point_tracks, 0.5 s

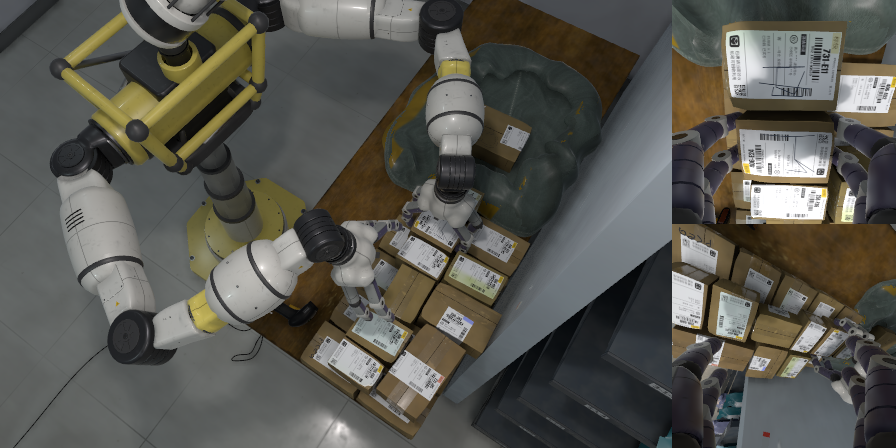R 116 117 1484, 45 28 85, 11 -96 25, 202, tips 29 -117 235, 29 117 235, -29 117 235, -29 -117 235. L 307 7 1736, 4 40 92, 84 48 -25, 135, tips 29 83 235, 29 -78 235, -29 -78 235, -29 83 234. Camera 1753, -4 -40 -92
0: (361.2, 258.5, 1.382)
1: (376.6, 312.7, 1.455)
2: (384.5, 227.2, 1.512)
3: (0.029, -0.117, 0.235)
4: (0.029, 0.117, 0.235)
5: (-0.029, 0.117, 0.235)
6: (-0.029, -0.117, 0.235)
10: (443.1, 208.4, 1.626)
11: (461.3, 238.0, 1.717)
12: (415.0, 213.0, 1.755)
13: (0.029, 0.083, 0.235)
14: (0.029, -0.078, 0.235)
15: (-0.029, -0.078, 0.235)
16: (-0.029, 0.083, 0.234)

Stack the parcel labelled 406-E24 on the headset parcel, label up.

0: (361.0, 258.4, 1.382)
1: (376.5, 312.5, 1.455)
2: (384.4, 227.1, 1.512)
3: (0.030, -0.116, 0.234)
4: (0.029, 0.116, 0.235)
5: (-0.029, 0.116, 0.235)
6: (-0.029, -0.116, 0.235)
10: (450.6, 188.8, 1.547)
11: (466.6, 219.5, 1.640)
12: (423.2, 196.6, 1.674)
13: (0.029, 0.069, 0.235)
14: (0.029, -0.052, 0.234)
15: (-0.029, -0.050, 0.233)
16: (-0.029, 0.053, 0.235)
